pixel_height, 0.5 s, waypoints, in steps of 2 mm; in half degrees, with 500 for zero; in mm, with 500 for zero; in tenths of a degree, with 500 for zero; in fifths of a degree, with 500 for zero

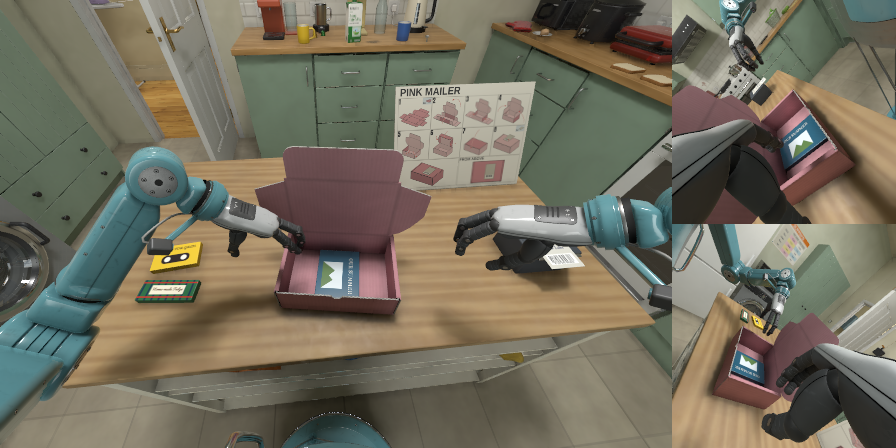R 233 336 227, -22 97 12, -85 -26 46, 38, tips 15 20 124, 21 73 126, 4 73 125. L -136 402 284, 0 100 9, -100 1 -10, 96, tips 15 16 121, 21 -106 124, 4 -110 123. Base. Head 0 49. Camera 1331, 0 75 66, 100 0 0

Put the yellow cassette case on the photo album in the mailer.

R477254497500500500499t500500500i500500500m500500500 L196246456500432500500t500497502i500499500m500504502 B500500500
